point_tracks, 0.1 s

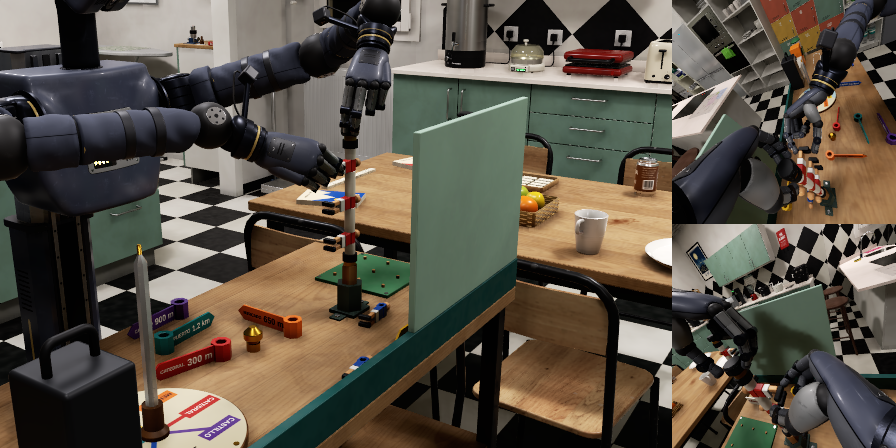R -14 -94 1342, 48 29 82, 82 17 -54, 16, tips 15 25 124, 15 68 125, 6 44 74, -10 40 66, -21 39 60. L 27 -171 1369, -14 94 32, 10 -31 95, 33, tips 15 -22 124, 24 -71 125, 6 -71 125, -10 -42 59, -22 -41 53. Base. Camera 600, 0 -95 -30
0: (289.4, 141.4, 1.243)
1: (318.3, 166.7, 1.351)
2: (335.5, 169.5, 1.332)
3: (0.015, 0.025, 0.124)
4: (0.015, 0.068, 0.125)
5: (0.006, 0.044, 0.074)
6: (-0.010, 0.040, 0.066)
7: (-0.021, 0.039, 0.060)
10: (360.5, 55.1, 1.331)
11: (351.7, 121.7, 1.395)
12: (349.1, 127.5, 1.344)
13: (0.015, -0.022, 0.124)
14: (0.024, -0.071, 0.125)
15: (0.006, -0.071, 0.125)
16: (-0.010, -0.042, 0.059)
17: (-0.022, -0.041, 0.053)
base: (0.000, 0.000, 0.000)

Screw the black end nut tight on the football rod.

0: (288.8, 141.5, 1.242)
1: (317.8, 166.8, 1.350)
2: (335.1, 169.6, 1.331)
3: (0.015, 0.024, 0.124)
4: (0.015, 0.069, 0.125)
10: (358.7, 54.7, 1.337)
11: (343.8, 122.0, 1.393)
12: (354.9, 127.4, 1.343)
15: (0.006, -0.072, 0.125)
16: (-0.010, -0.042, 0.058)
17: (-0.021, -0.041, 0.053)
base: (0.000, 0.000, -0.001)
